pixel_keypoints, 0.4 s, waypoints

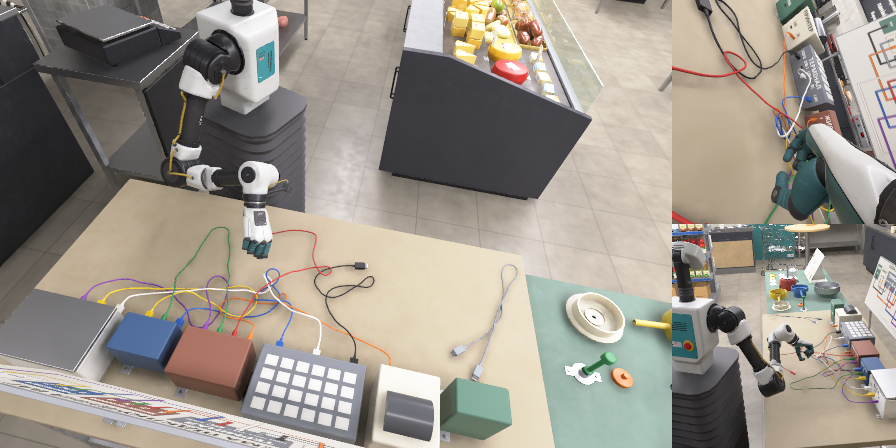R -234 81 1040, -39 72 57, 46 69 -56, 6, tips 17 32 107, 18 62 108, 6 43 74, -10 40 66, -22 39 60. Base. Camera 910, 7 -65 -75

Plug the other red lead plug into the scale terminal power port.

R430496500417534502421547498t500500501i500500499m500500500r500500499l500499500 B466526500
